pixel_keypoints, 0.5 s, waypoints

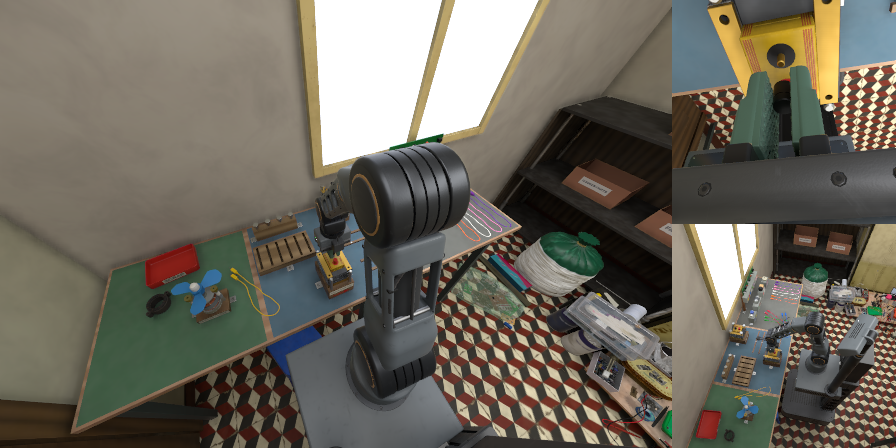R -10 84 710, 0 66 75, 91 -32 28, 12. Base. Camera 763, 0 -67 -75

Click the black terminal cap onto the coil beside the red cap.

R494501513492540513498536509
